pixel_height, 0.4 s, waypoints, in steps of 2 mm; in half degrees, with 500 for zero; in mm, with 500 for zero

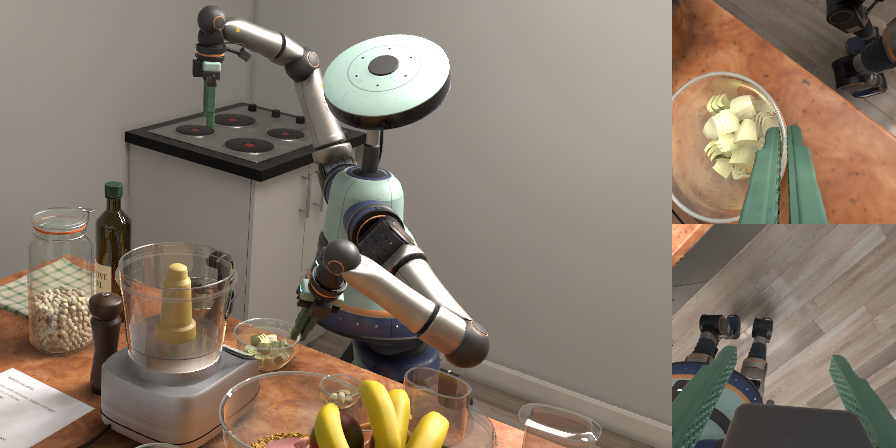R -254 591 2192, 0 100 0, -21 0 98, 80. L 0 871 1662, -29 89 36, 95 22 21, 5. Camera 1901, 3 36 93, 100 -8 0

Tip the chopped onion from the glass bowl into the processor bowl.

R208116655 L298327522500500501495
